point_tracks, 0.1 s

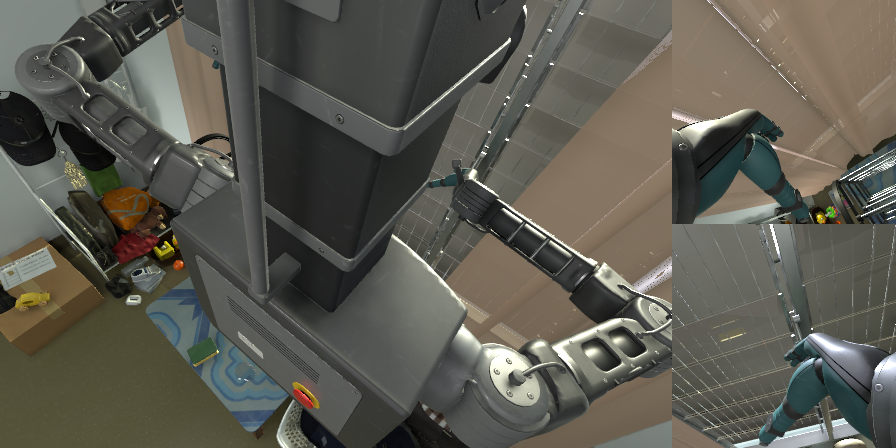R 283 -120 963, -47 -13 87, 85 -33 41, 96, tips 15 -12 123, 21 106 124, 5 104 126, -14 108 121. L -262 -426 943, -32 61 73, -63 44 -65, 96, tips 15 12 123, 21 -106 124, 4 -106 125, -13 -107 122. Base. Camera 1794, 11 -63 -77
0: (478.2, 178.8, 0.859)
1: (425.1, 184.0, 0.940)
2: (457.0, 171.9, 0.987)
3: (0.015, -0.012, 0.123)
4: (0.021, 0.106, 0.124)
5: (0.005, 0.104, 0.126)
6: (-0.014, 0.108, 0.121)
10: (240.6, 12.3, 0.856)
11: (215.7, 63.1, 0.906)
12: (251.7, 56.6, 0.981)
13: (0.015, 0.012, 0.123)
14: (0.021, -0.106, 0.124)
15: (0.004, -0.106, 0.125)
16: (-0.013, -0.107, 0.122)
base: (0.000, 0.000, 0.000)

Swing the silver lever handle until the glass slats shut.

0: (478.1, 179.2, 0.867)
1: (426.1, 183.7, 0.952)
2: (458.7, 171.9, 0.996)
5: (0.004, 0.107, 0.125)
6: (-0.014, 0.111, 0.121)
10: (240.7, 12.3, 0.857)
11: (215.9, 63.1, 0.906)
12: (251.8, 56.6, 0.981)
